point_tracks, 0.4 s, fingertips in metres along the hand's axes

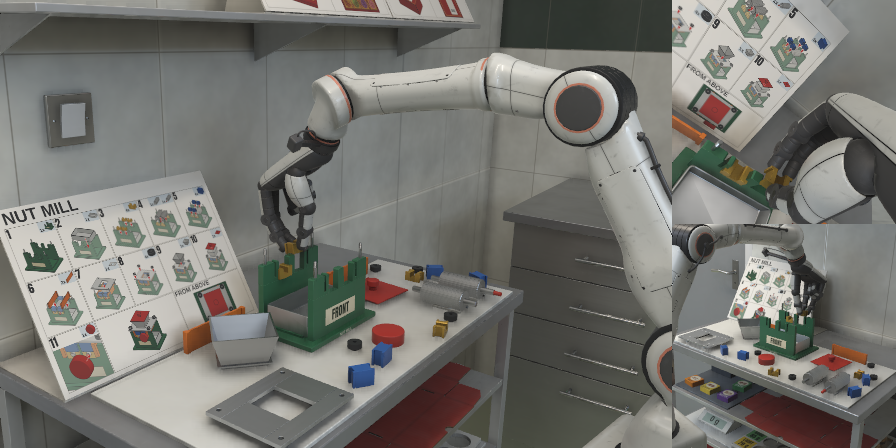R -79 30 1279, 13 96 27, -79 -7 61, 14, tips 21 49 176, 34 83 178, 8 85 178, -14 61 79, -31 59 72. Base. Camera 530, 2 -96 -27
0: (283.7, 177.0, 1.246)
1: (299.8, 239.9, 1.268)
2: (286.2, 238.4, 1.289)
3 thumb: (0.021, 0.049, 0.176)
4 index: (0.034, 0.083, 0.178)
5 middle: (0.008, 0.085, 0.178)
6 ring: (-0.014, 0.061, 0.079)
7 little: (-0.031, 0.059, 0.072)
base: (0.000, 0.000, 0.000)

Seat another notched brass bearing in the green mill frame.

0: (285.6, 177.9, 1.244)
1: (298.9, 240.6, 1.270)
2: (290.8, 239.7, 1.282)
3 thumb: (0.023, 0.066, 0.171)
4 index: (0.032, 0.074, 0.175)
5 middle: (0.009, 0.077, 0.175)
6 ring: (-0.014, 0.062, 0.079)
7 little: (-0.030, 0.059, 0.072)
